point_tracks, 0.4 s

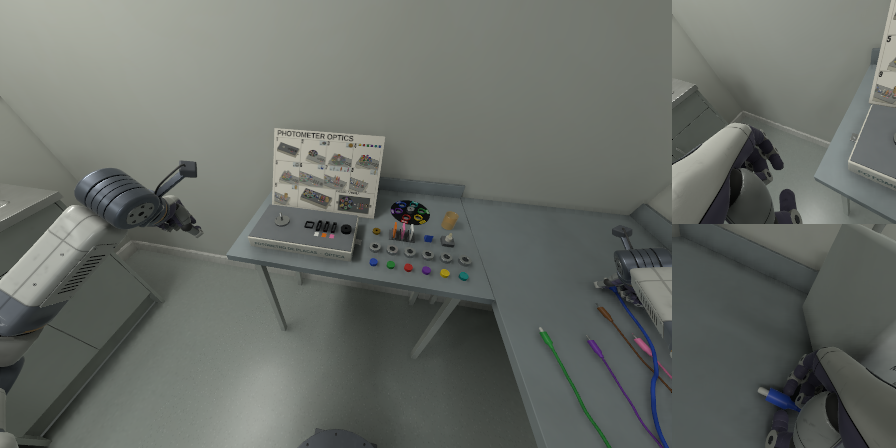R 794 189 651, 6 51 86, 98 14 -15, 9, tips 18 30 107, 18 64 108, 7 44 74, -10 40 66, -21 39 60. L -343 10 555, 22 57 79, 67 51 -54, 13, tips 17 -27 106, 17 -67 108, 7 -44 74, -10 -40 66, -21 -39 59. Base. Head 0 43. Camera 582, 0 -73 -68
0: (656.3, 275.4, 0.548)
1: (602.3, 287.1, 0.654)
2: (613.8, 288.9, 0.649)
3: (0.018, 0.030, 0.107)
4: (0.018, 0.064, 0.108)
5: (0.007, 0.044, 0.074)
6: (-0.010, 0.040, 0.066)
7: (-0.021, 0.039, 0.060)
10: (155.2, 194.6, 0.459)
11: (198.9, 230.5, 0.546)
12: (194.5, 223.6, 0.563)
13: (0.017, -0.027, 0.106)
14: (0.017, -0.067, 0.108)
15: (0.007, -0.044, 0.074)
16: (-0.010, -0.040, 0.066)
17: (-0.021, -0.039, 0.059)
base: (0.000, 0.000, 0.000)
head: (0.000, 0.750)

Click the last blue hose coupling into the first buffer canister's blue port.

0: (657.2, 275.9, 0.548)
1: (604.0, 287.8, 0.653)
2: (611.7, 288.8, 0.651)
3: (0.018, 0.035, 0.103)
4: (0.019, 0.055, 0.104)
5: (0.007, 0.044, 0.073)
6: (-0.010, 0.040, 0.065)
7: (-0.021, 0.039, 0.059)
13: (0.017, -0.027, 0.107)
14: (0.017, -0.067, 0.107)
